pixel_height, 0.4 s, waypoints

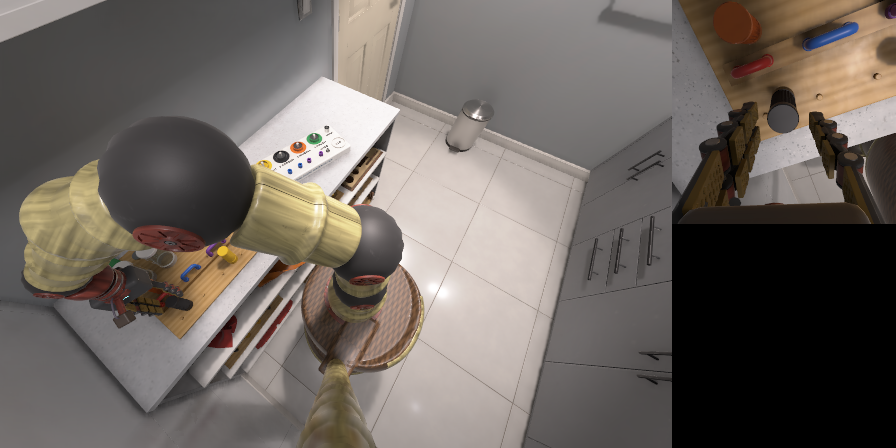R -470 674 106, 0 100 0, 79 0 61, 51. Base. Camera 795, 0 89 45, 100 0 0

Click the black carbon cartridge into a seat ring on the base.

R174301076500499501471 B500500500
